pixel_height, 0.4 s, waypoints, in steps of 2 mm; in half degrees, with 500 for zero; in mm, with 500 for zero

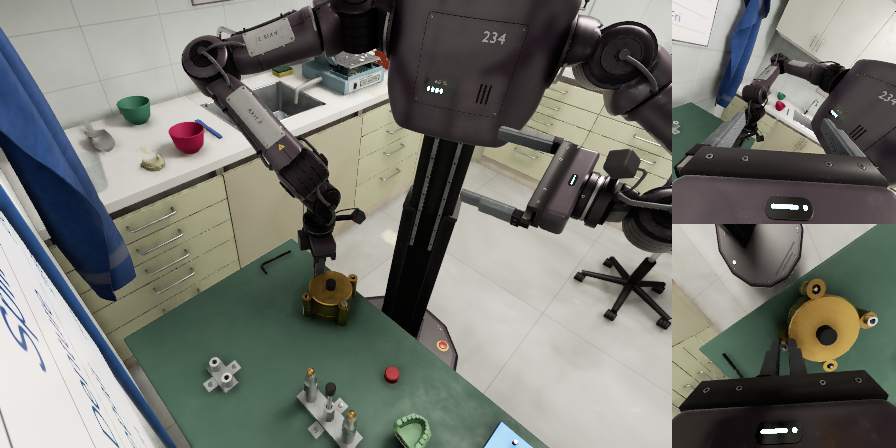R -12 675 602, 0 100 0, 29 0 -96, 12. L 233 292 464, -78 7 62, 54 -44 72, 110. Camera 1631, 3 67 74, 100 -4 0

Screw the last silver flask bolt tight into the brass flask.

R317265478500529500488 L488164669500500500500
